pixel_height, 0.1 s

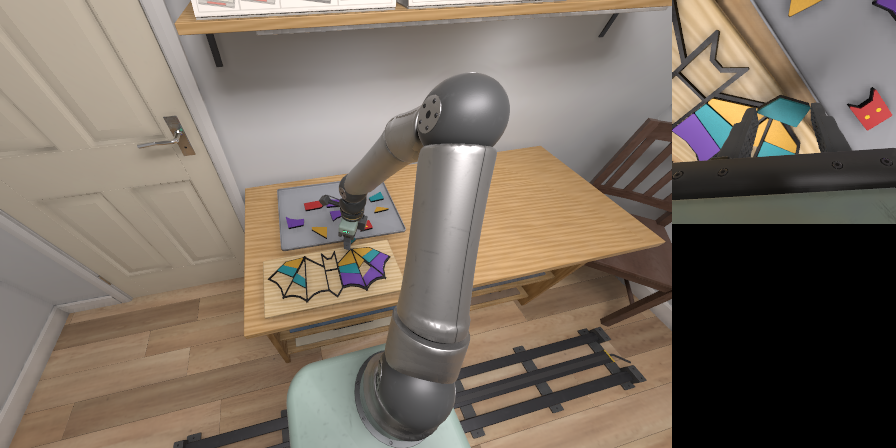R 46 665 492, 0 100 1, 32 -1 95, 54. Base. Head -14 50. Camera 726, 0 77 64, 100 0 0

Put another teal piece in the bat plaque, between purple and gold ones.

R358250060499486500490 B500500500
